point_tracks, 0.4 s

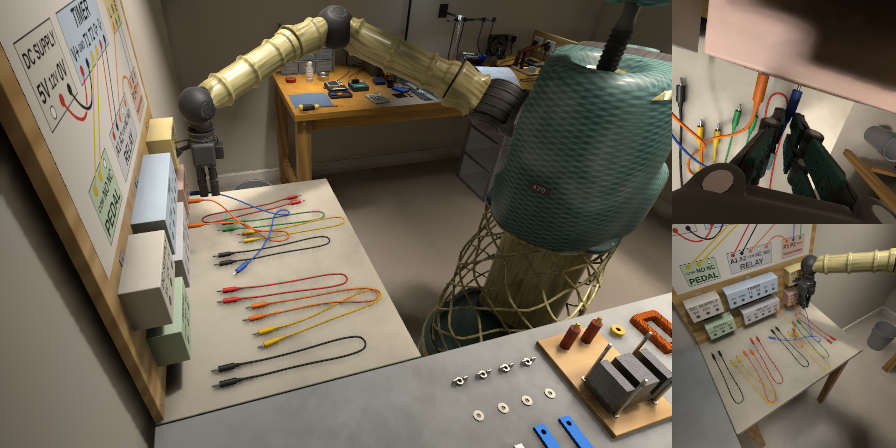R -346 -97 1077, -7 80 60, -28 -59 76, 10. Base. Camera 676, 3 -80 -61
0: (202.3, 147.2, 1.005)
1: (208.5, 190.2, 1.065)
2: (208.0, 184.5, 1.088)
base: (0.000, 0.000, 0.000)

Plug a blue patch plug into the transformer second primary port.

0: (198.3, 147.6, 1.003)
1: (204.2, 189.8, 1.067)
2: (203.9, 185.9, 1.082)
